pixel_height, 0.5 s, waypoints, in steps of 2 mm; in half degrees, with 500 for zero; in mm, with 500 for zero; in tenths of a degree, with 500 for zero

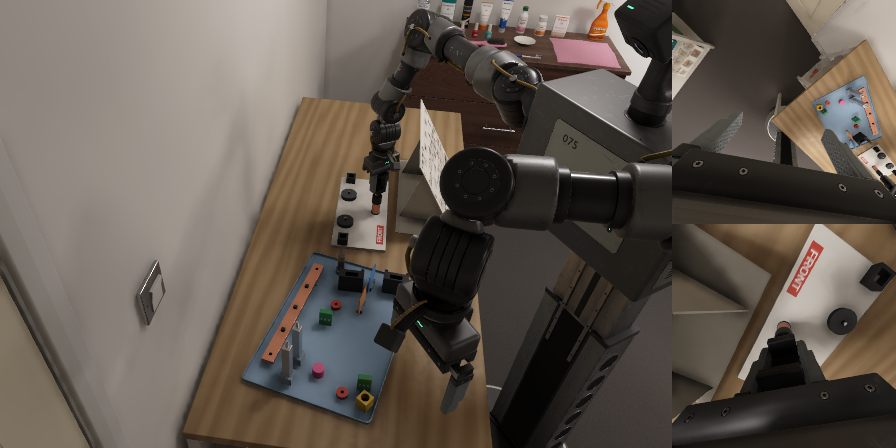R 185 1050 1393, 0 100 1, -81 0 -59, 35. L 145 614 419, 0 100 0, -46 0 89, 110. Base. Camera 1952, 3 66 75, 100 -5 0

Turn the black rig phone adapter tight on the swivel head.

R377185451500500500527 L422366669 B500500500
